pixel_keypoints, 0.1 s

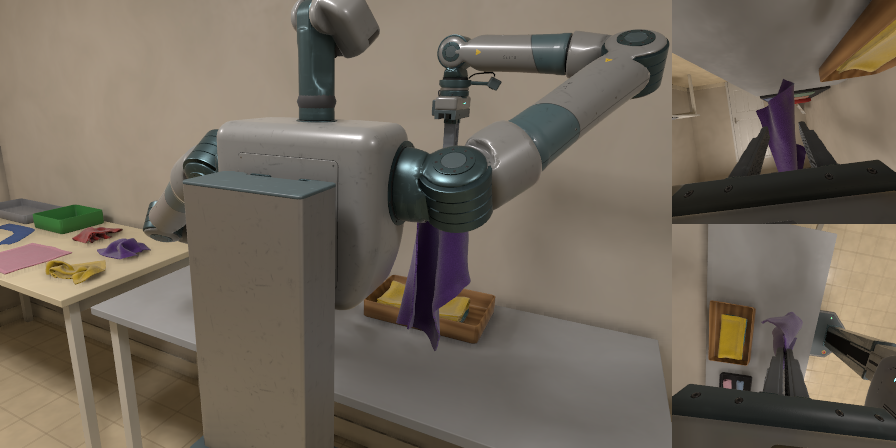R 263 -127 1131, -1 96 28, -47 24 -85, 4. L 62 162 1341, 86 34 -38, 47 -25 85, 55. Base. Camera 1532, 1 -96 -28

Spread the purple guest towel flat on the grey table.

R615340500612416497609419503 L485562500 B500500500
